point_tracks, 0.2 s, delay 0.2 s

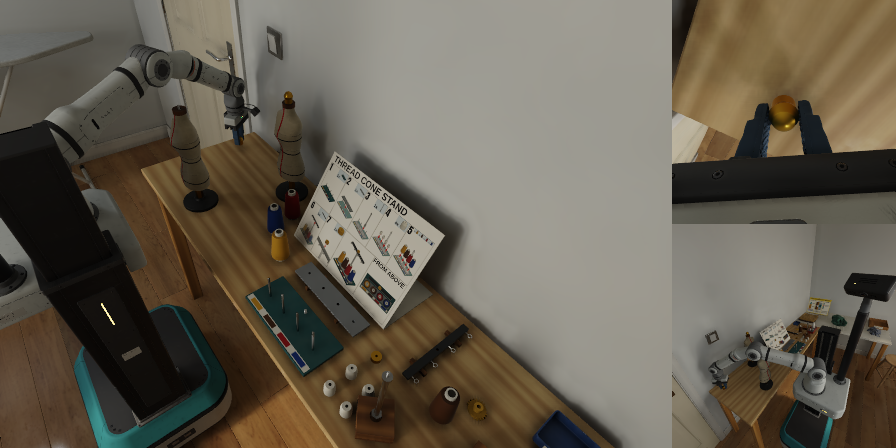R -385 -337 1601, -6 72 69, -27 66 -70, 26. Base. Camera 919, 5 -72 -69
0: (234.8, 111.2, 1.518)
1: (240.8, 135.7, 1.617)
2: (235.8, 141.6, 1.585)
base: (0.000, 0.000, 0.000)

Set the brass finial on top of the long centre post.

0: (228.5, 92.2, 1.440)
1: (234.4, 119.6, 1.537)
2: (230.6, 124.3, 1.511)
